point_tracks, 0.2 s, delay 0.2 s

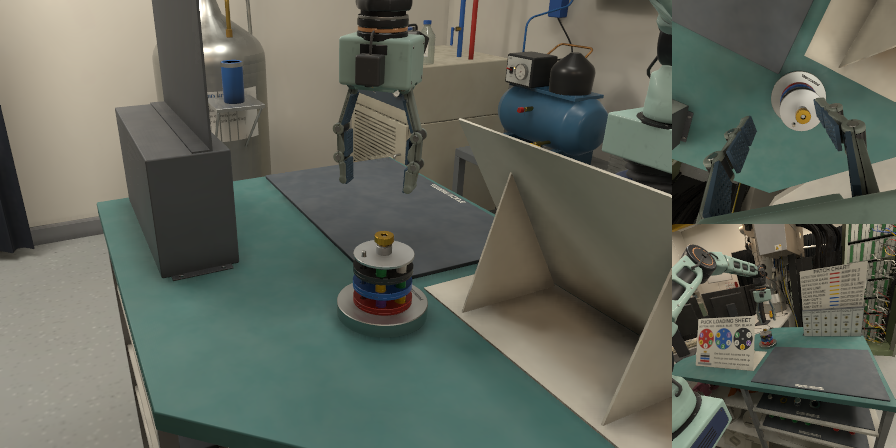R 57 -70 816, 0 91 42, 91 17 -37, 80. Base. Camera 470, 0 -91 -41
0: (379.7, 84.4, 0.766)
1: (343.4, 167.2, 0.834)
2: (411.5, 177.4, 0.798)
base: (0.000, 0.000, 0.000)

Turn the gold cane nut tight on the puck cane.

0: (363.9, 62.3, 0.834)
1: (331.8, 140.7, 0.902)
2: (394.0, 148.8, 0.865)
